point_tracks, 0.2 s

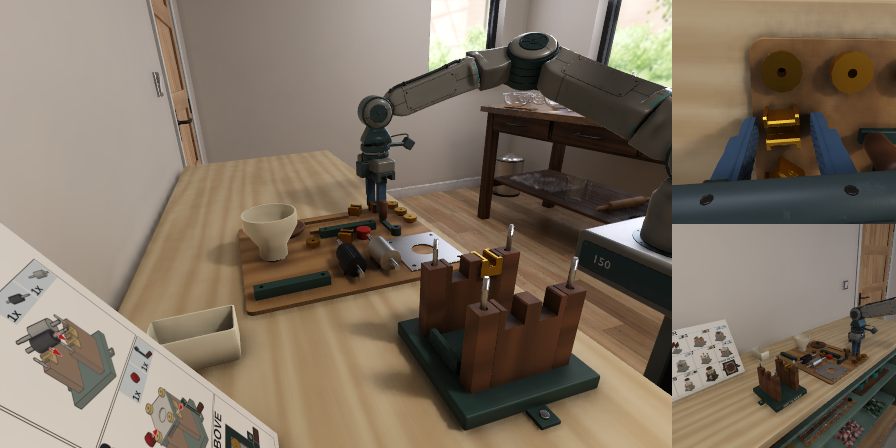R 101 -51 917, 5 92 39, 37 34 -86, 42. Base. Camera 342, -6 -92 -39
0: (374.3, 155.9, 0.870)
1: (369.2, 199.4, 0.944)
2: (380.7, 206.8, 0.890)
base: (0.000, 0.000, 0.000)

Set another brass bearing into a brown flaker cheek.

0: (374.4, 157.1, 0.872)
1: (369.3, 200.5, 0.945)
2: (380.7, 208.0, 0.891)
